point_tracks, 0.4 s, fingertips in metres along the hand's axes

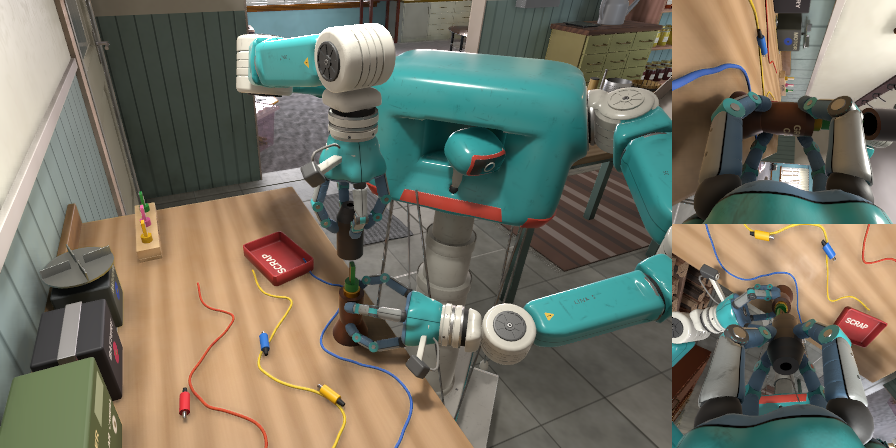R 21 -2 602, 0 85 52, -22 -51 83, 29, tips 0 -20 122, 22 0 122, 0 23 122, -21 0 122. L 32 129 672, -95 -11 30, -27 -24 -93, 44, tips 0 29 122, 28 0 123, 0 -28 123, -32 0 122. Base. Camera 521, 1 -85 -53
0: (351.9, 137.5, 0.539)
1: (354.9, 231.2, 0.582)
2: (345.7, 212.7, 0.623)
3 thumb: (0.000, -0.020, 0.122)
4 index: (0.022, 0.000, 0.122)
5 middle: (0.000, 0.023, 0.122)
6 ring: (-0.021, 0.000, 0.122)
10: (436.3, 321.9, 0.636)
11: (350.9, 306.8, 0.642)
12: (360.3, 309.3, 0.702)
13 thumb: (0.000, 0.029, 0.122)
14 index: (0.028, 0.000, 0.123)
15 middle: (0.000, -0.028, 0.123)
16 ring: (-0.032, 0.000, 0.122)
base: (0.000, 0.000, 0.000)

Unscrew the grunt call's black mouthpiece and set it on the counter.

0: (325.8, 152.0, 0.599)
1: (327.4, 233.5, 0.647)
2: (325.7, 221.3, 0.677)
3 thumb: (0.000, 0.013, 0.098)
4 index: (-0.022, 0.000, 0.084)
5 middle: (0.001, -0.021, 0.084)
6 ring: (0.021, 0.000, 0.084)
10: (436.3, 322.1, 0.637)
11: (352.1, 307.5, 0.650)
12: (359.3, 309.4, 0.695)
13 thumb: (0.001, -0.001, 0.106)
14 index: (-0.016, -0.008, 0.091)
15 middle: (0.008, 0.018, 0.085)
16 ring: (0.009, -0.010, 0.097)
